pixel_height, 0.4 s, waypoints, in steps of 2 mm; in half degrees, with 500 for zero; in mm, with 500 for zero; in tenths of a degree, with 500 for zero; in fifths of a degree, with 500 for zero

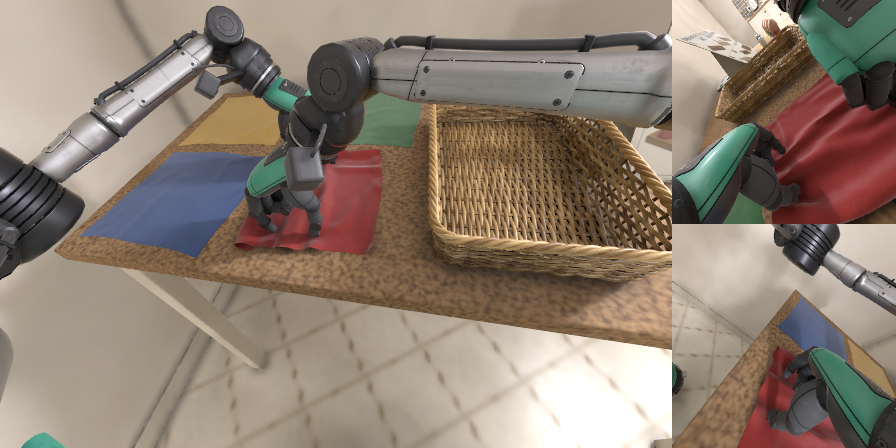R -104 282 258, 0 100 -1, -98 0 22, 32, tips 15 14 124, 15 79 125, 6 43 73, -10 40 64, -21 39 58. L -79 281 428, 0 100 0, -98 0 21, 31, tips 15 -16 125, 14 -79 126, 6 -44 74, -10 -41 65, -21 -39 59. Base. Head 22 28. Camera 1096, -10 73 67, 99 14 0

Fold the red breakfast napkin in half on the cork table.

R291228406500500500477t501516498i502485498m500500496r500500496l501501497 L314157406500500500481t501494500i501506500m500500500r500500500l500500500 B500500500 E500500
